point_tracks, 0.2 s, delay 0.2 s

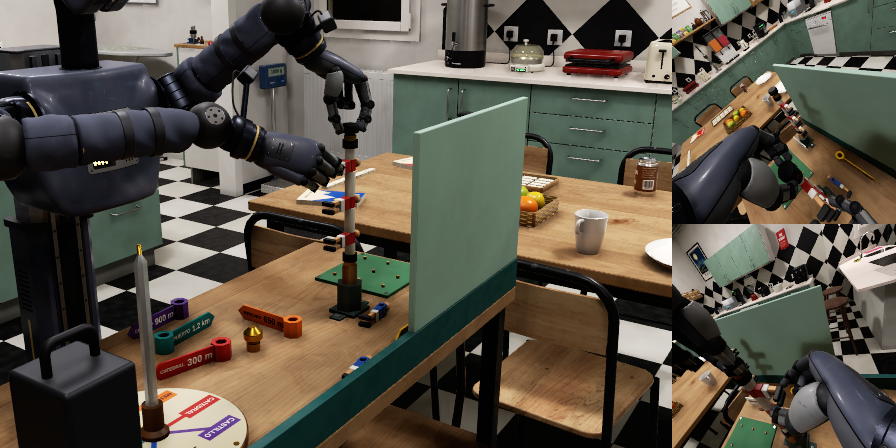R -15 -94 1340, 49 29 82, 82 17 -54, 16, tips 15 25 124, 15 68 125, 6 44 74, -10 40 66, -21 39 60. L 23 -172 1366, 8 98 18, -82 17 -54, 26, tips 15 -26 124, 24 -68 125, 6 -67 125, -10 -41 66, -21 -39 60. Base. Camera 600, 0 -95 -30
0: (288.4, 141.3, 1.241)
1: (317.6, 166.6, 1.350)
2: (334.8, 169.4, 1.330)
3: (0.015, 0.025, 0.124)
4: (0.015, 0.068, 0.125)
5: (0.006, 0.044, 0.074)
6: (-0.010, 0.040, 0.066)
7: (-0.021, 0.039, 0.060)
10: (342.8, 53.7, 1.345)
11: (337.5, 125.5, 1.354)
12: (359.3, 122.8, 1.379)
13: (0.015, -0.026, 0.124)
14: (0.024, -0.068, 0.125)
15: (0.006, -0.067, 0.125)
16: (-0.010, -0.041, 0.066)
17: (-0.021, -0.039, 0.060)
base: (0.000, 0.000, 0.000)

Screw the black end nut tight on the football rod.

0: (288.7, 141.5, 1.241)
1: (317.7, 166.8, 1.350)
2: (335.1, 169.6, 1.330)
3: (0.015, 0.024, 0.124)
4: (0.015, 0.069, 0.125)
10: (343.3, 54.6, 1.345)
11: (341.6, 125.8, 1.360)
12: (354.8, 124.3, 1.373)
13: (0.018, -0.053, 0.115)
14: (0.022, -0.054, 0.121)
15: (0.006, -0.055, 0.120)
16: (-0.010, -0.041, 0.063)
17: (-0.021, -0.039, 0.057)
